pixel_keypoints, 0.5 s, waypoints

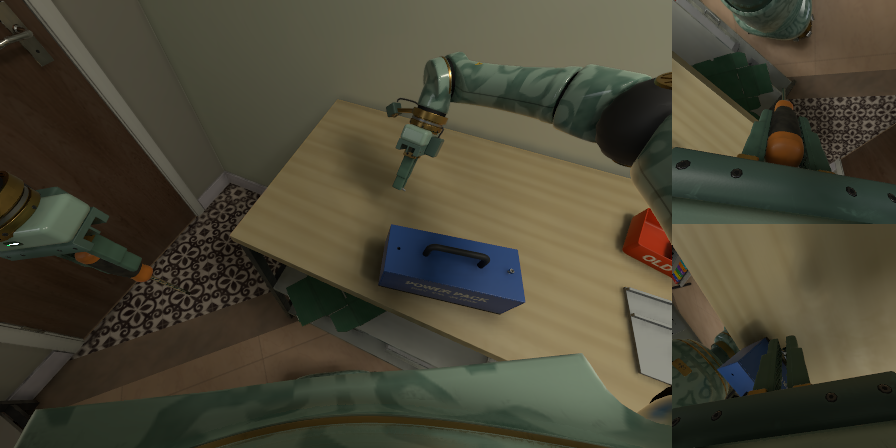R 142 -91 576, -28 83 48, 53 -28 80, 7. L -306 55 365, 20 52 83, -98 12 17, 29. Base. Camera 522, 0 -54 -84

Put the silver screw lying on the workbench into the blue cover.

R594387468568472395562468392 L178488499277557493289555506 B500500500
